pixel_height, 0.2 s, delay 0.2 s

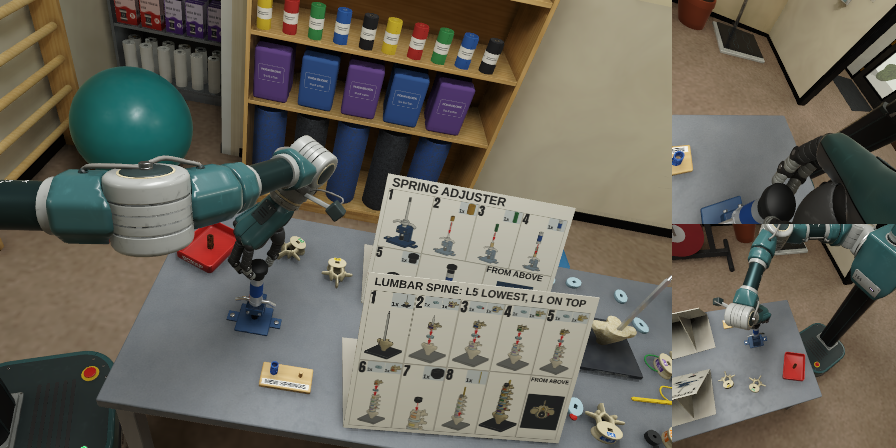R -38 670 586, 0 100 0, -78 0 -63, 28, tips 15 25 124, 24 67 125, 5 68 125, -10 43 55, -22 42 51. Base. Camera 846, 11 67 73, 99 -16 0

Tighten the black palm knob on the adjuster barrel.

R258266174501600501485t506539482i497477492m500481492r500501500l500500500 B500500500
